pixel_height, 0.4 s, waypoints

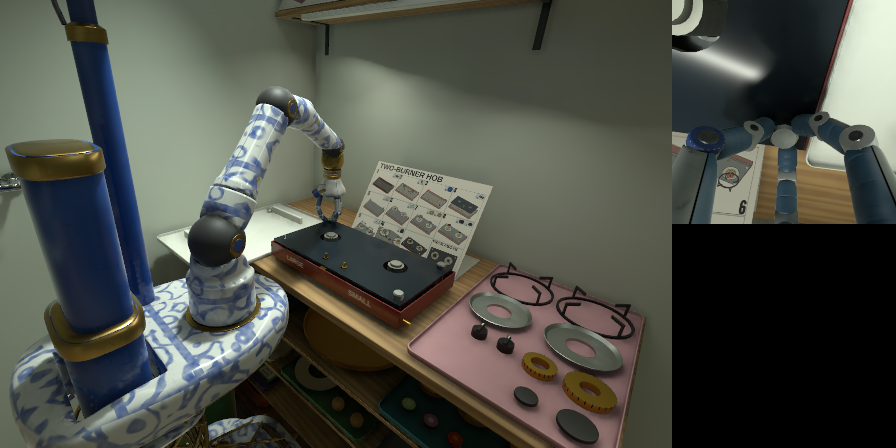R 3 442 1110, 2 100 0, -43 0 90, 19, tips 0 -18 146, 17 6 145, -12 11 145. Base. Camera 527, 2 38 92, 100 -4 0

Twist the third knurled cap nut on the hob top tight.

R330217088501540500485t500519490i474492485m514483488 B500500500
